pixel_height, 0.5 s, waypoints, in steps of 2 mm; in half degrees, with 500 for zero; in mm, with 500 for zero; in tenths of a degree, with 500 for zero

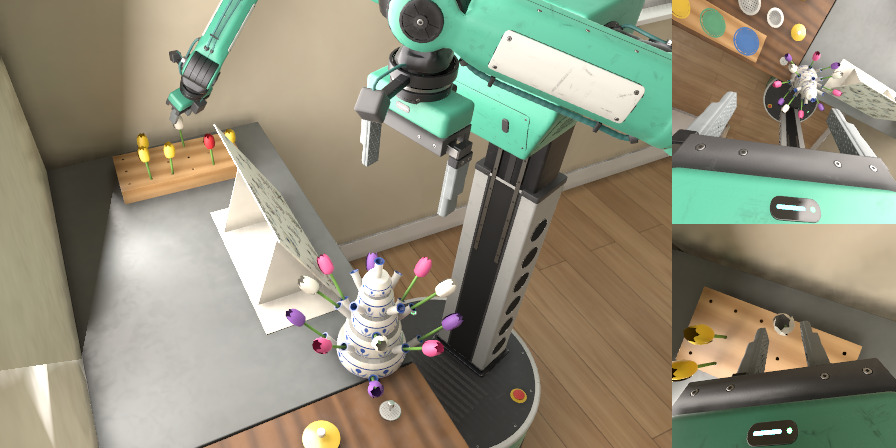R -398 908 1376, -43 84 34, 60 -2 80, 39. L 92 442 547, -1 100 0, -68 -1 73, 110. Base. Camera 1862, 1 69 73, 100 -2 0

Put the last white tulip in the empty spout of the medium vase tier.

R176124456502500503494 L406177710500500500500 B500500500
